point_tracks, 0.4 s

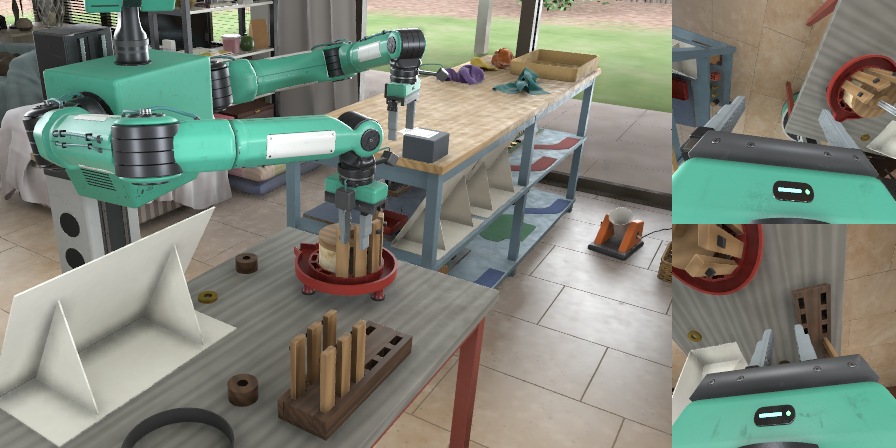R 35 30 1271, -1 91 41, 81 25 -53, 32. L 164 -236 1664, -2 92 40, -44 35 -83, 110. Base. Camera 768, 2 -91 -41
0: (355.3, 179.7, 1.221)
1: (342.4, 235.0, 1.285)
2: (365.0, 242.2, 1.257)
10: (403.3, 80.4, 1.616)
11: (390.9, 134.9, 1.611)
12: (409.4, 122.6, 1.718)
base: (0.000, 0.000, 0.000)

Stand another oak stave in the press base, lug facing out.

0: (340.4, 207.9, 1.144)
1: (327.5, 265.7, 1.206)
2: (351.5, 273.7, 1.180)
10: (403.3, 80.5, 1.616)
11: (390.9, 134.9, 1.610)
12: (409.4, 122.7, 1.718)
base: (0.000, 0.000, -0.001)
